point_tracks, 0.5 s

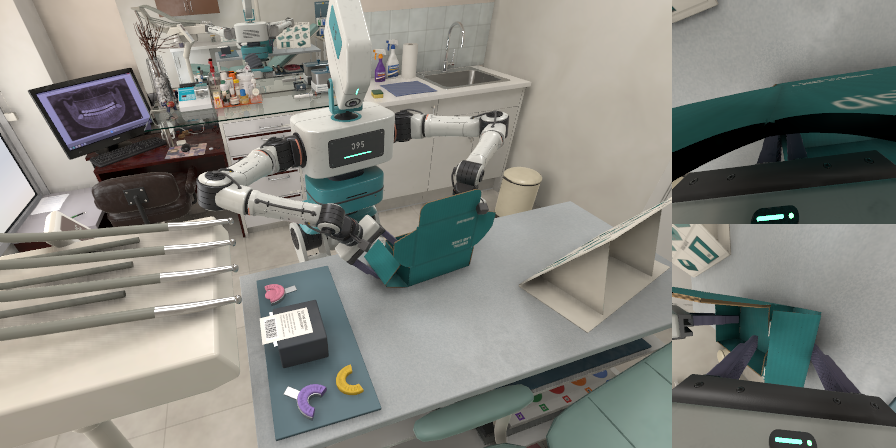R 150 107 1029, 63 46 63, -68 72 15, 96. L 374 72 1114, 5 82 58, -92 25 -28, 9. Base. Camera 742, -4 -82 -58
0: (362.8, 242.2, 0.954)
1: (400.8, 245.7, 1.020)
2: (372.8, 273.9, 1.037)
10: (460.3, 214.2, 1.044)
11: (450.4, 247.2, 1.110)
12: (458.1, 244.7, 1.118)
base: (0.000, 0.000, 0.000)

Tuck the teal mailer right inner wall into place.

0: (368.6, 234.3, 0.946)
1: (400.7, 244.3, 1.017)
2: (383.8, 261.3, 1.027)
10: (460.0, 216.1, 1.048)
11: (450.6, 248.7, 1.114)
12: (457.3, 246.5, 1.121)
